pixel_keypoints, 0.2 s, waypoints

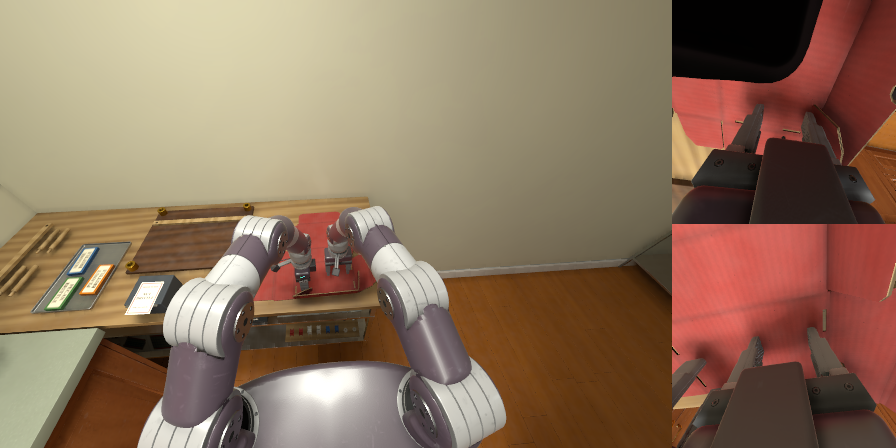R 7 180 957, 0 67 74, 99 -8 7, 65. L -116 209 914, -1 67 74, 12 73 -67, 56. Base. Camera 842, 0 -67 -74

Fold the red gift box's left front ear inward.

R501543510489572509513569510 L456531534463571535455549526 B500499500
